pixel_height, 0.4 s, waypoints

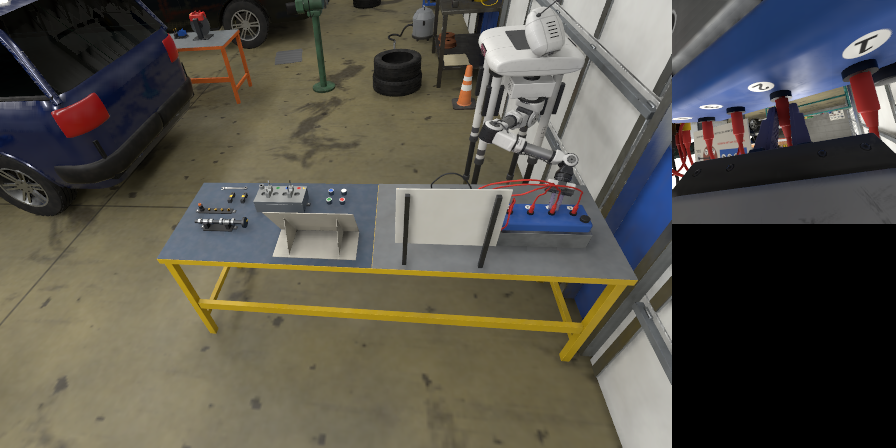R 871 1183 1232, -39 59 -71, 88 1 -47, 16. Base. Camera 1356, -7 69 72, 100 10 0

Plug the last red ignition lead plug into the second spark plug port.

R552208168504500499484 B500500500
